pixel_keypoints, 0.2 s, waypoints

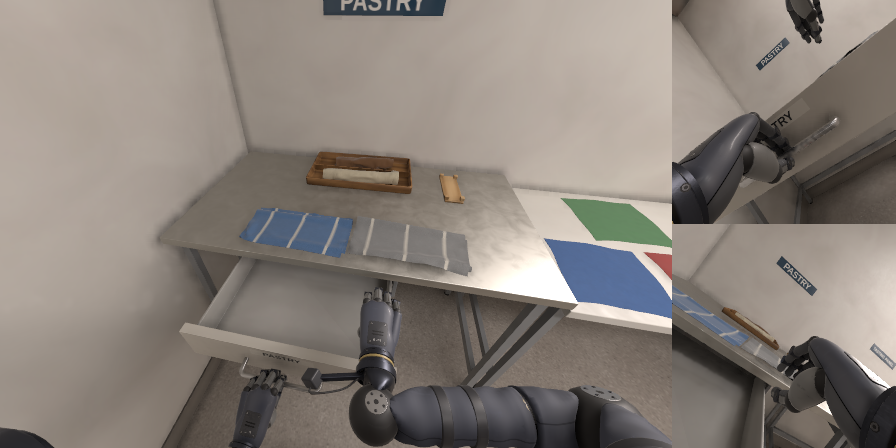R 77 191 580, 12 11 99, 12 -99 10, 24, tips 15 27 124, 21 66 125, 4 67 125, -13 67 121, -28 68 110. L -133 381 624, 16 1 99, -15 99 1, 4, tips 15 -37 124, 21 -55 126, 4 -55 126, -13 -56 122, -28 -51 109. Base. Head 11 40. Camera 1450, 0 -76 -64

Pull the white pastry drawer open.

R534649497532644497534609498t500499500i500500500m500500500r500500500l500500500 L418798483442746486443737486t503474488i499516493m500507496r501505498l501502499 E500500
